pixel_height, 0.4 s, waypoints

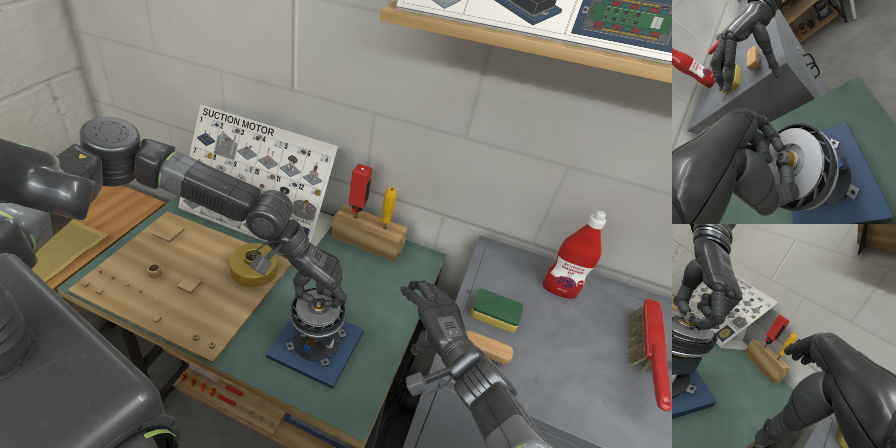R 196 716 578, -23 76 61, -15 -64 75, 96, tips 15 -12 123, 21 106 124, 4 106 125, -13 107 122, -28 104 102. L 15 737 623, 0 100 1, -97 0 24, 10, tips 17 -29 106, 18 -65 108, 6 -44 69, -10 -41 60, -22 -40 55. Base. Camera 868, 4 64 77, 100 -7 0

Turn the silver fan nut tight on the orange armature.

R411318152t500500500r500500500 L317303131500437500499t500500500i500500500m500500505r500502504l501501505 B500500500
